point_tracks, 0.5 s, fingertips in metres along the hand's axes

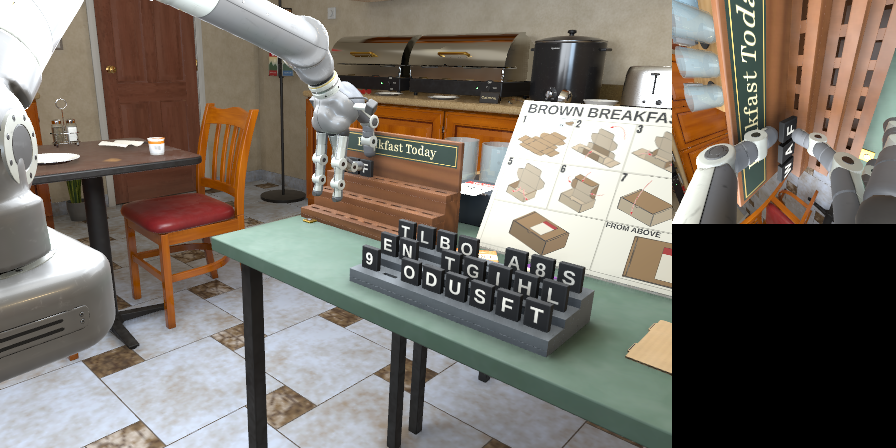R 57 -146 1159, 42 64 64, -58 73 -36, 18, tips 0 -20 175, 30 124 157, 0 21 178, -30 123 159. Base. Camera 340, 1 -96 -29
0: (338.6, 111.0, 1.082)
1: (366.8, 148.4, 1.166)
2: (356.8, 160.7, 1.152)
3 thumb: (0.000, -0.020, 0.175)
4 index: (0.030, 0.124, 0.157)
5 middle: (0.000, 0.021, 0.178)
6 ring: (-0.030, 0.123, 0.159)
base: (0.000, 0.000, 0.000)

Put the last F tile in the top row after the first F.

0: (336.0, 99.0, 1.056)
1: (366.1, 137.0, 1.141)
2: (354.1, 151.6, 1.125)
3 thumb: (0.000, -0.025, 0.176)
4 index: (0.030, 0.125, 0.157)
6 ring: (-0.030, 0.126, 0.156)
